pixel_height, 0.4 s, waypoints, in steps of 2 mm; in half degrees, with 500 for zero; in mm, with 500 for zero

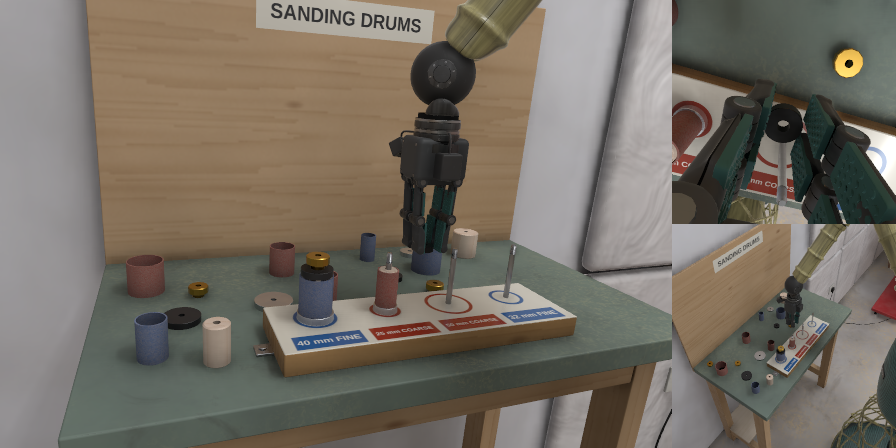R 144 207 696, 0 100 0, 94 0 33, 24. Camera 1180, 1 27 96, 100 -5 0

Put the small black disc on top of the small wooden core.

R392220505499500500492
